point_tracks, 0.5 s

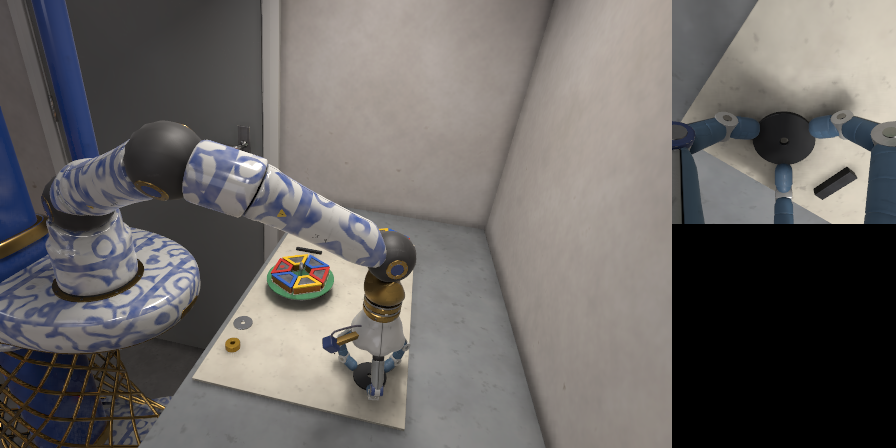R 60 269 678, -8 88 46, 0 -47 88, 51, tips 0 -33 134, 29 17 134, -30 17 134. Base. Camera 561, 8 -88 -47
0: (377.7, 323.6, 0.623)
1: (370.3, 392.5, 0.647)
2: (367.3, 359.5, 0.710)
3: (0.000, -0.033, 0.134)
4: (0.029, 0.017, 0.134)
5: (-0.030, 0.017, 0.134)
base: (0.000, 0.000, 0.000)

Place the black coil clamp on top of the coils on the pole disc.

0: (378.5, 320.0, 0.619)
1: (370.6, 385.1, 0.651)
2: (368.2, 360.1, 0.699)
3: (0.000, -0.031, 0.135)
4: (0.024, 0.013, 0.133)
5: (-0.024, 0.014, 0.133)
